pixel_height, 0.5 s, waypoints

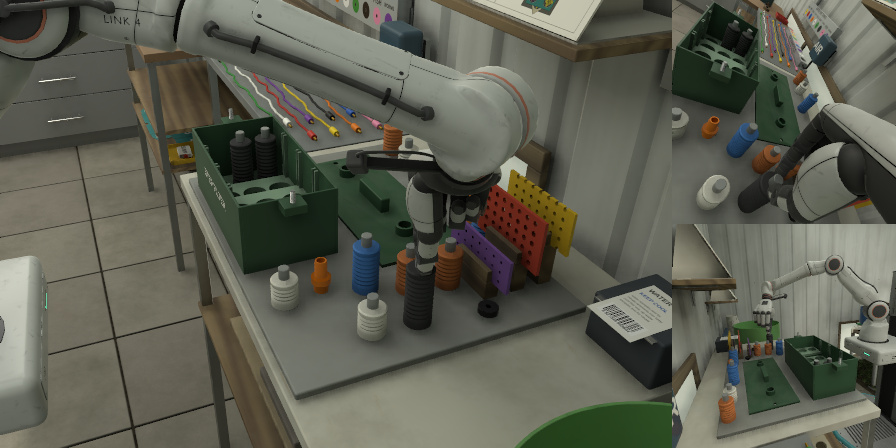R 117 482 716, 0 100 7, 4 -7 100, 0, tips 21 50 176, 23 81 178, 9 62 100, -14 57 89, -30 56 81. Base. Camera 612, 0 52 85, 100 0 0

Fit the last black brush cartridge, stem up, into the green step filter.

R414197199500492500499t502512496i502489496m500500492r499501492l500502494 B500500500
